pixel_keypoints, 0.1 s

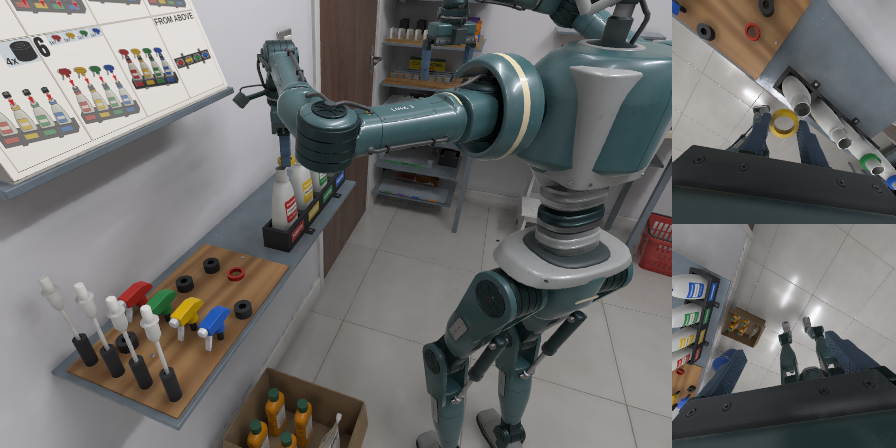R 287 -397 1038, -1 82 57, 94 -18 28, 110. L -112 -150 881, -1 84 55, -9 -55 83, 37. Base. Camera 611, 1 -83 -56

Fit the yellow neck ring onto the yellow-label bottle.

R615199500 L452295537456368530455381539 B500500500
